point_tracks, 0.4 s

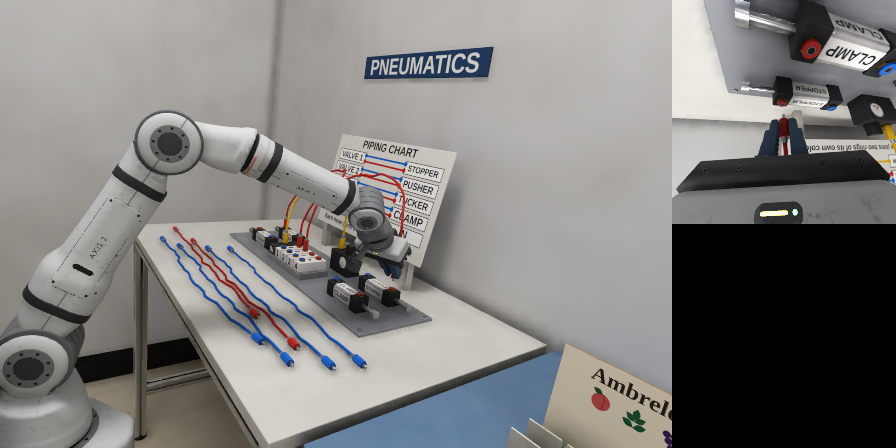R 132 110 996, 33 63 71, -80 -22 56, 13. Base. Camera 1240, 11 -97 -24
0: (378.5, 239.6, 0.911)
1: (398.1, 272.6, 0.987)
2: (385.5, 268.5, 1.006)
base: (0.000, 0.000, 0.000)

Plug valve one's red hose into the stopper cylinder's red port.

0: (377.9, 246.2, 0.914)
1: (395.0, 277.8, 0.993)
2: (387.3, 275.2, 1.004)
